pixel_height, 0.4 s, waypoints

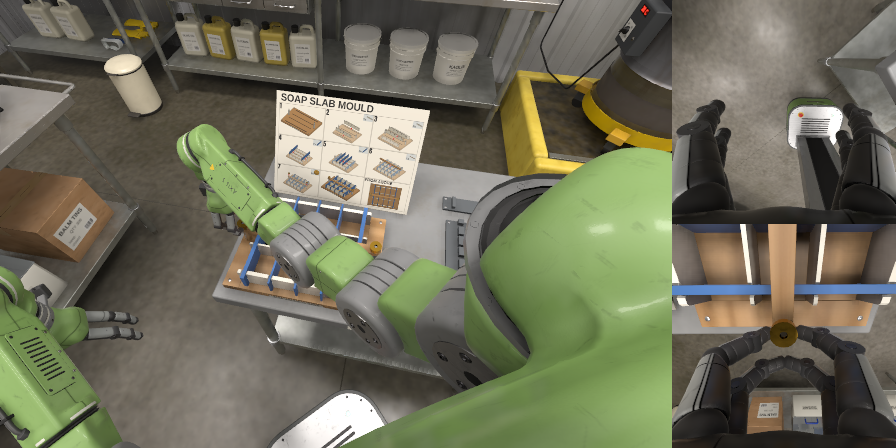R -260 685 479, 0 100 0, -18 0 -98, 23, tips 18 -19 146, 18 19 145, -18 5 140, -18 -5 140. L -466 646 152, 0 100 0, 84 0 55, 126, tips 18 74 147, 18 -74 147, -18 -74 147, -18 74 147. Base. Head -33 55. Camera 773, 0 82 57, 100 0 0

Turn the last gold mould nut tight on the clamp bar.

R236219090500533500485t501529486i500461479m500478488r500522488 L093348128 B500500500
